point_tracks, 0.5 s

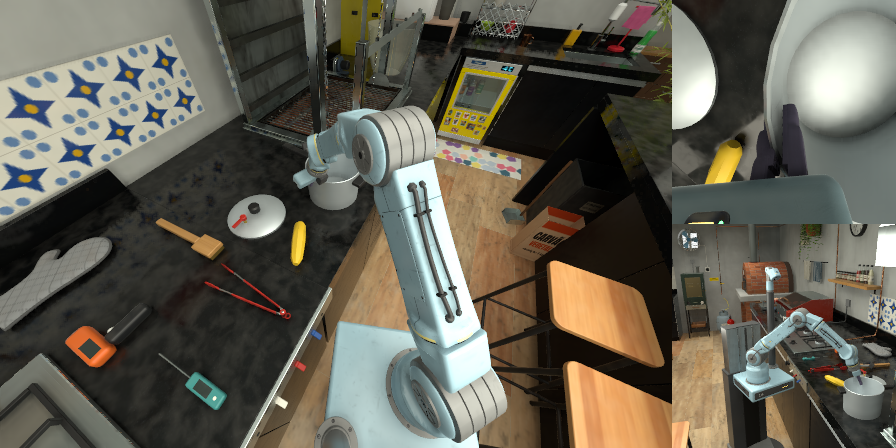R -82 -149 799, -23 30 92, 77 -52 37, 4. Base. Head 8 52. Camera 1567, 0 -62 -79
0: (317.5, 162.5, 0.688)
1: (309.4, 182.6, 0.794)
2: (314.7, 179.6, 0.803)
base: (0.000, 0.000, 0.000)
head: (0.140, 0.909)

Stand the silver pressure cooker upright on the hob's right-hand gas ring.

0: (315.7, 158.1, 0.672)
1: (308.8, 178.8, 0.780)
2: (313.1, 175.7, 0.788)
head: (0.141, 0.908)
